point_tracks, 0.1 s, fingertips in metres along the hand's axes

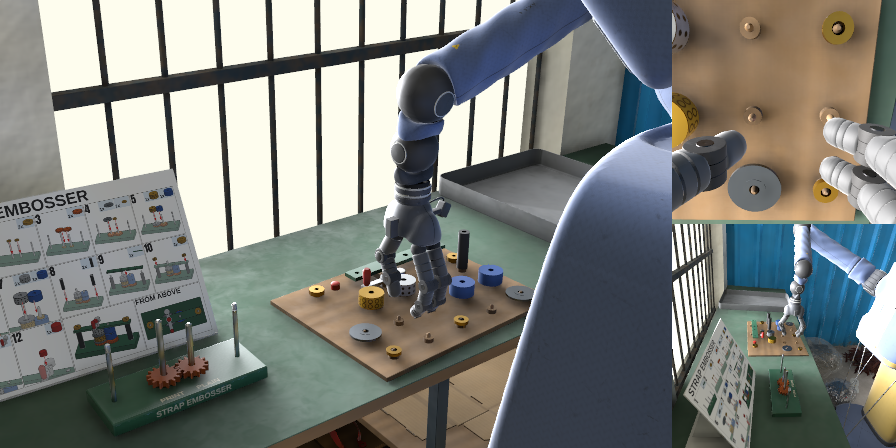R 125 122 1425, 0 92 39, 58 32 -75, 54, tips 0 -39 176, 15 37 178, -15 38 178. Camera 1581, 0 -92 -40
0: (410.3, 229.9, 1.378)
1: (394.2, 285.9, 1.453)
2: (422.0, 302.4, 1.397)
3 thumb: (0.000, -0.039, 0.176)
4 index: (0.015, 0.037, 0.178)
5 middle: (-0.015, 0.038, 0.178)

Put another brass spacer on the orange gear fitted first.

0: (443.6, 232.2, 1.394)
1: (426.6, 287.4, 1.470)
2: (455.5, 303.7, 1.414)
3 thumb: (0.000, -0.038, 0.176)
